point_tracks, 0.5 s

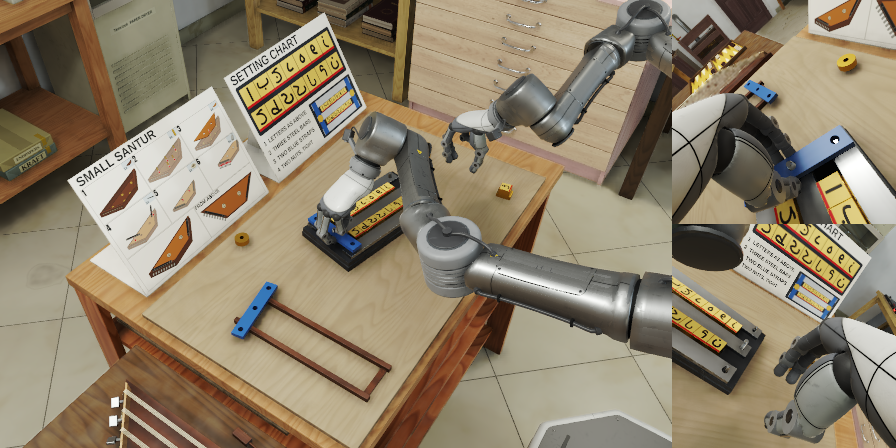R 278 -137 1402, 0 72 70, -68 -51 52, 40, tips 14 23 134, 26 79 136, 7 79 135, -11 43 71. L 1 15 1359, 0 71 70, 72 -49 49, 20, tips 16 -33 134, 25 -69 135, 8 -69 135, -11 -46 60. Base. Camera 1843, 0 -72 -70
0: (469.4, 114.6, 1.318)
1: (472.6, 166.7, 1.386)
2: (450.9, 154.1, 1.418)
3: (0.014, 0.023, 0.134)
4: (0.026, 0.079, 0.136)
5: (0.007, 0.079, 0.135)
6: (-0.011, 0.043, 0.071)
10: (335.1, 187.6, 1.275)
11: (342.1, 225.4, 1.369)
12: (328.6, 234.8, 1.349)
13: (0.016, -0.033, 0.134)
14: (0.025, -0.069, 0.135)
15: (0.008, -0.069, 0.135)
16: (-0.011, -0.046, 0.060)
base: (0.000, 0.000, 0.000)

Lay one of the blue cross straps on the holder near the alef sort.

0: (469.5, 114.6, 1.318)
1: (472.7, 166.7, 1.386)
2: (450.9, 154.1, 1.418)
10: (335.2, 189.1, 1.277)
11: (339.6, 228.5, 1.368)
12: (331.2, 234.3, 1.355)
13: (0.016, -0.053, 0.127)
14: (0.024, -0.059, 0.132)
15: (0.007, -0.059, 0.131)
16: (-0.011, -0.045, 0.061)
